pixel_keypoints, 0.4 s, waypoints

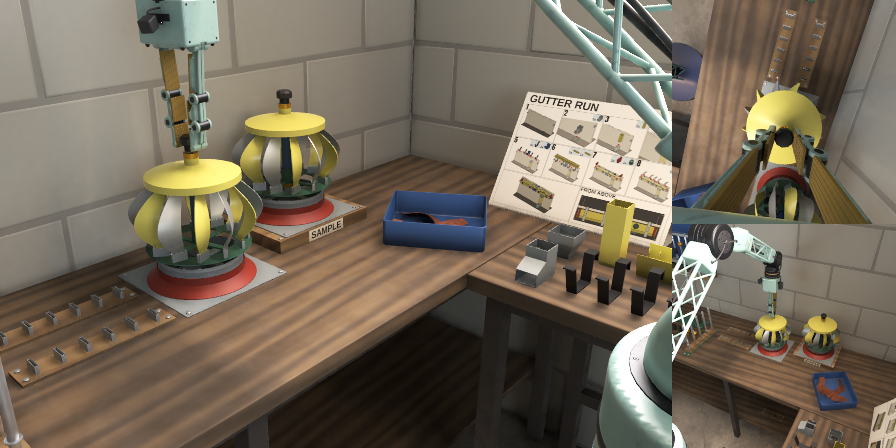R -270 -164 1199, 1 92 38, -82 -21 54, 33. Base. Camera 1371, -1 -92 -38

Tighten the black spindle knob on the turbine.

R347267500354370496352362504
